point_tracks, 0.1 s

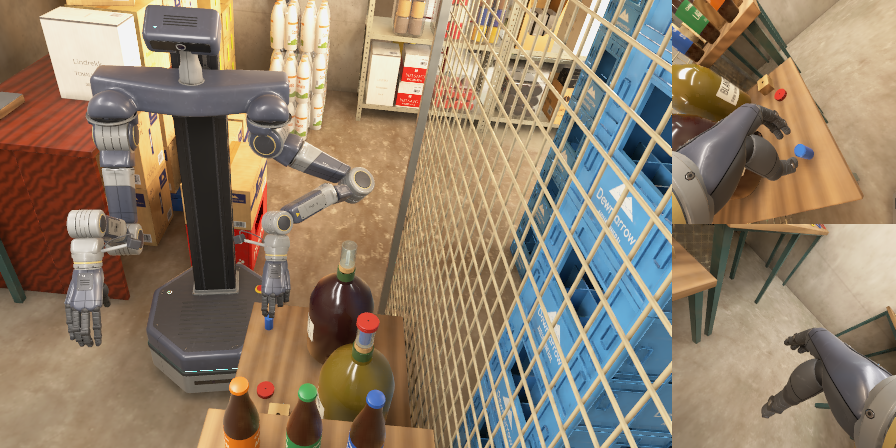R -559 232 1148, -9 79 61, 14 62 -78, 96, tips 15 -12 123, 21 106 124, 4 106 125, -13 107 122, -28 104 102. L -186 229 1351, -9 79 61, -6 -61 79, 38, tips 15 -20 124, 24 -73 125, 7 -73 125, -10 -40 66, -21 -39 60. Base. Camera 1111, 9 -79 -61
0: (88.9, 284.8, 1.075)
1: (105.9, 302.4, 1.193)
2: (94.1, 340.2, 1.103)
3: (0.015, -0.012, 0.123)
4: (0.021, 0.106, 0.124)
5: (0.004, 0.106, 0.125)
6: (-0.013, 0.107, 0.122)
7: (-0.028, 0.104, 0.102)
10: (268.6, 273.5, 1.278)
11: (269.1, 297.0, 1.374)
12: (268.0, 312.5, 1.328)
13: (0.015, -0.020, 0.124)
14: (0.024, -0.073, 0.125)
15: (0.007, -0.073, 0.125)
16: (-0.010, -0.040, 0.066)
17: (-0.021, -0.039, 0.060)
base: (0.000, 0.000, 0.000)

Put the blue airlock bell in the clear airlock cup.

0: (88.9, 284.8, 1.075)
1: (105.9, 302.4, 1.193)
2: (94.2, 340.2, 1.103)
10: (268.4, 277.9, 1.287)
11: (268.9, 300.9, 1.383)
12: (267.8, 316.5, 1.337)
17: (-0.021, -0.039, 0.059)
